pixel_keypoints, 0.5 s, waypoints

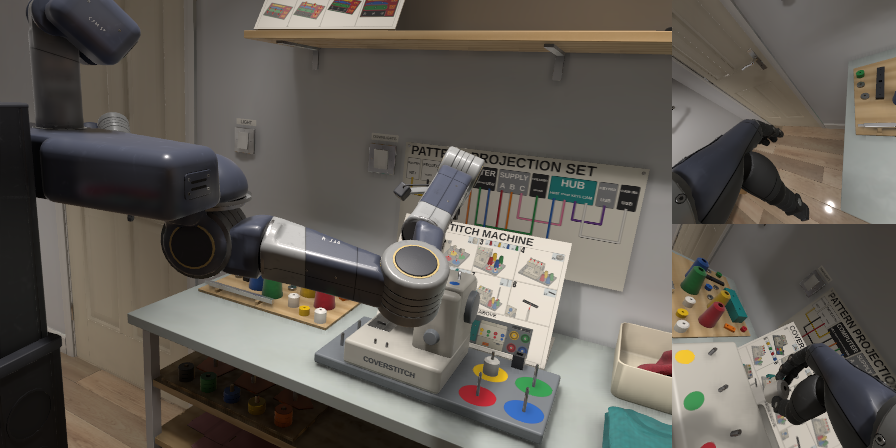R 218 33 1102, 12 87 47, -11 -46 88, 22, tips 14 27 124, 23 62 125, 6 65 125, -10 43 56, -22 42 51. L -509 -33 1290, -6 97 25, 18 26 -95, 96, tips 15 12 123, 21 -106 124, 4 -106 125, -13 -107 122, -28 -104 102. Base. Camera 579, 6 -97 -25

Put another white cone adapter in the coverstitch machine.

R641460394641547408634536397t501517495i499494498m500491497r500500500l501500500 L298409500295488500304471500 B500500500
